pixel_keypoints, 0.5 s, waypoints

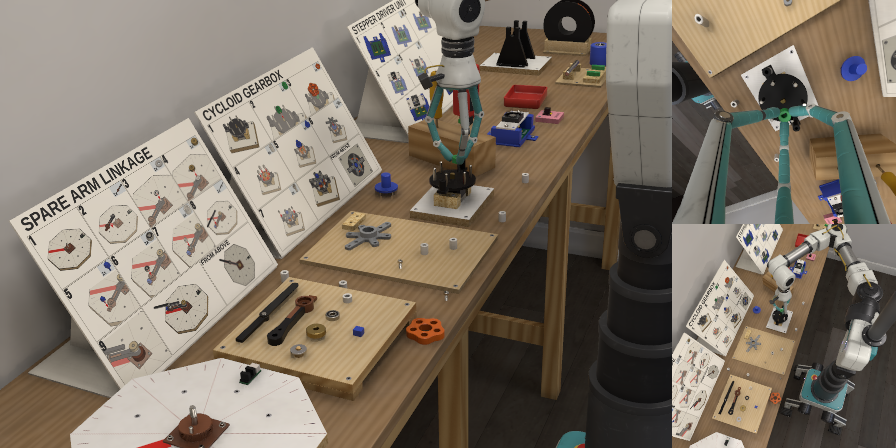R 236 -131 1752, 6 89 44, -11 -44 89, 14, tips 0 -13 199, 13 7 199, -10 7 199. Camera 770, -6 -89 -44

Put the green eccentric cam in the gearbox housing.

R615321499617412502614407495t500512496i483489493m516490493
